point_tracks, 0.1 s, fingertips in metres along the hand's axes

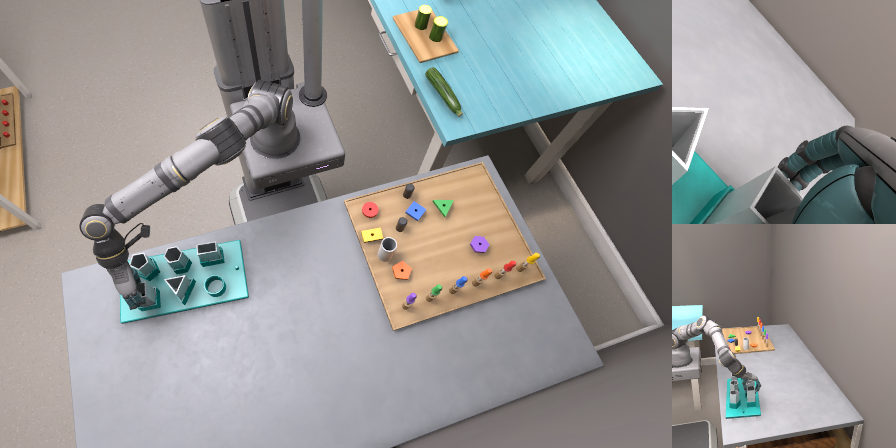R -480 165 1072, -6 41 91, 24 89 -39, 33, tips 13 17 104, 20 62 105, 5 62 105. Base. Camera 1988, 4 -41 -91
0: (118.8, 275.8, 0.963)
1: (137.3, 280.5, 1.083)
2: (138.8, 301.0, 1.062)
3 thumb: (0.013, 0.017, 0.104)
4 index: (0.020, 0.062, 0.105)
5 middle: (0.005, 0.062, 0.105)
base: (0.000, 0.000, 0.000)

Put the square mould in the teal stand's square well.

0: (121.4, 277.8, 0.975)
1: (139.6, 285.1, 1.092)
2: (140.7, 299.7, 1.077)
3 thumb: (0.015, 0.037, 0.099)
4 index: (0.019, 0.052, 0.103)
5 middle: (0.004, 0.051, 0.102)
